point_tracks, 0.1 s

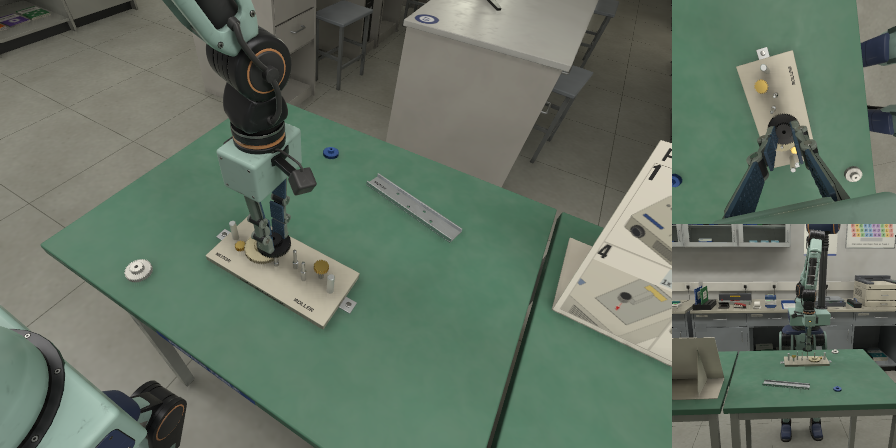R -101 15 597, -4 66 75, -52 63 -58, 25. Base. Camera 564, 5 -66 -75
0: (263.9, 175.4, 0.506)
1: (280.0, 223.5, 0.610)
2: (262.7, 241.5, 0.584)
base: (0.000, 0.000, 0.000)

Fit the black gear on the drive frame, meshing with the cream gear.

0: (264.2, 176.5, 0.508)
1: (275.5, 229.0, 0.604)
2: (267.6, 237.3, 0.592)
